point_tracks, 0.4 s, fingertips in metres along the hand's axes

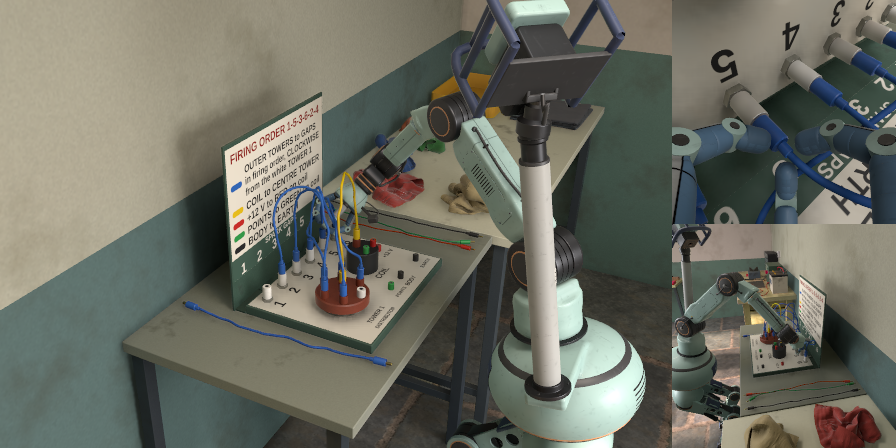R -37 9 2027, -70 71 7, -61 -55 -56, 22, tips 0 -20 134, 16 9 133, -16 11 133. Base. Camera 1048, 0 -89 -47
0: (352.5, 195.0, 2.018)
1: (326.1, 230.8, 2.039)
2: (316.3, 222.1, 2.015)
3 thumb: (0.000, -0.020, 0.134)
4 index: (0.016, 0.009, 0.133)
5 middle: (-0.016, 0.011, 0.133)
base: (0.000, 0.000, 0.000)

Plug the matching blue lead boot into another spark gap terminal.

0: (356.9, 192.1, 2.016)
1: (330.3, 228.0, 2.036)
2: (320.7, 219.4, 2.013)
3 thumb: (0.000, -0.018, 0.132)
4 index: (0.016, 0.010, 0.133)
5 middle: (-0.018, 0.009, 0.133)
